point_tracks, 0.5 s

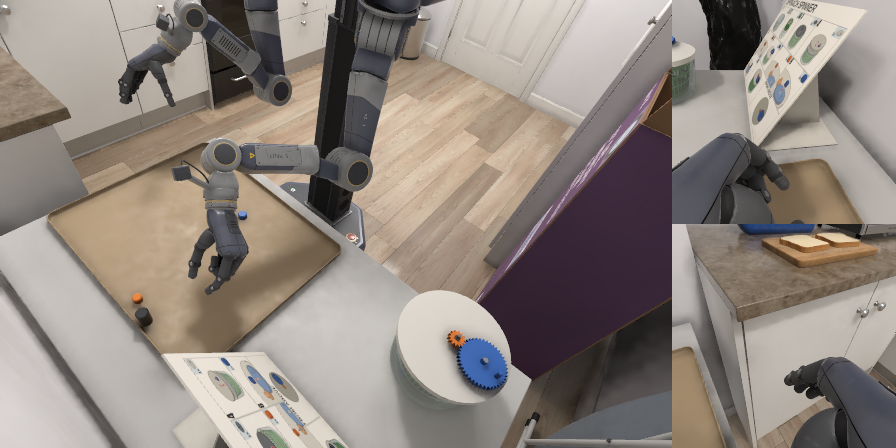R -478 -314 933, -7 94 32, -100 -6 -4, 96, tips 15 -12 123, 21 106 124, 4 106 125, -13 107 122, -28 104 102. L -253 106 694, -53 83 16, -76 -55 33, 19, tips 15 -23 124, 15 -71 126, 7 -43 74, -10 -40 67, -22 -39 60. Base. Camera 726, 14 -64 -75
0: (142.3, 47.5, 0.894)
1: (170.2, 101.1, 0.935)
2: (123.6, 97.7, 0.930)
3: (0.015, -0.012, 0.123)
4: (0.021, 0.106, 0.124)
5: (0.004, 0.106, 0.125)
6: (-0.013, 0.107, 0.122)
7: (-0.028, 0.104, 0.102)
10: (232.2, 226.5, 0.675)
11: (194.8, 273.0, 0.701)
12: (207.9, 285.4, 0.688)
13: (0.015, -0.023, 0.124)
14: (0.015, -0.071, 0.126)
15: (0.007, -0.043, 0.074)
16: (-0.010, -0.040, 0.067)
17: (-0.022, -0.039, 0.060)
base: (0.000, 0.000, 0.000)

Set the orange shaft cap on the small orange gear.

10: (187.5, 223.8, 0.702)
11: (151.5, 267.0, 0.728)
12: (162.3, 279.5, 0.714)
14: (0.015, -0.071, 0.125)
17: (-0.021, -0.039, 0.060)
